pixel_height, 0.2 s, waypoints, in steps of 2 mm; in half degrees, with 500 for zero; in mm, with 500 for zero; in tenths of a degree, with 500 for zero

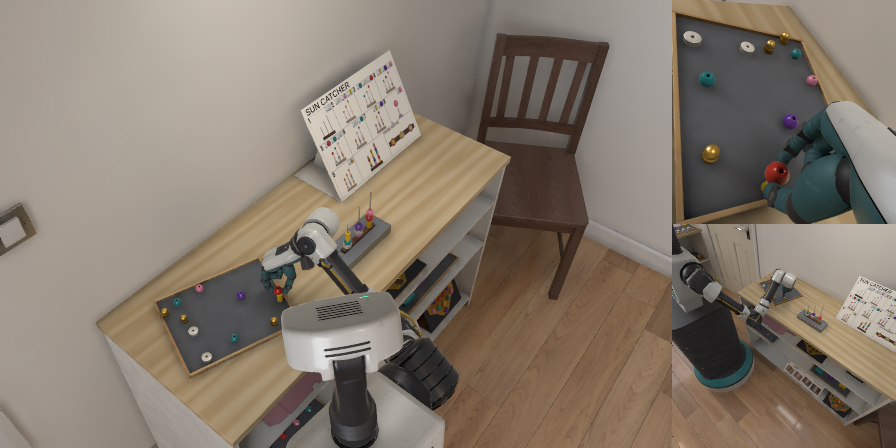R -139 1200 939, -1 99 -13, -99 0 10, 8, tips 15 31 124, 15 65 125, 6 44 66, -9 40 59, -21 40 53. Base. Camera 2063, 0 72 70, 100 0 0

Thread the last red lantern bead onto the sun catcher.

R293271442500500500492t501508498i501493498m500501497r500501498l500501498 B500500500
